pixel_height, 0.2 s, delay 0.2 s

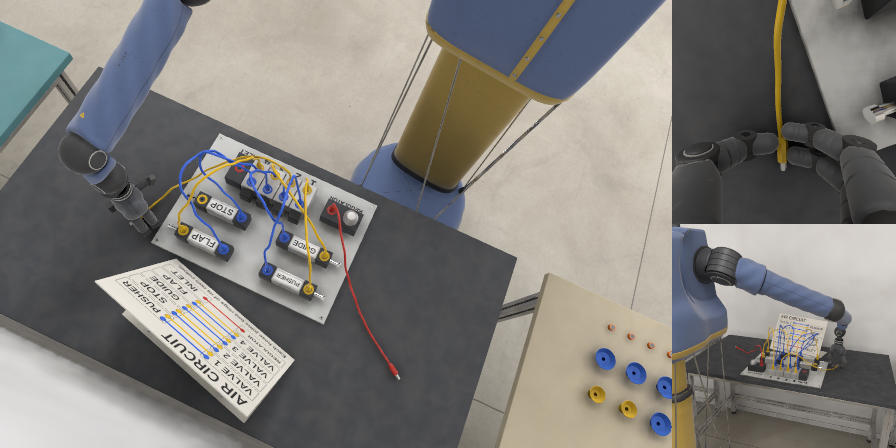R -410 1249 433, 0 100 0, 63 0 -78, 6, tips 0 -18 158, 15 6 160, -15 14 160. Base. Camera 1251, 10 94 32, 99 -10 0

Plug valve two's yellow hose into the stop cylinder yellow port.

R142215003500500500494t500513493i500490494m500489495 B500500500
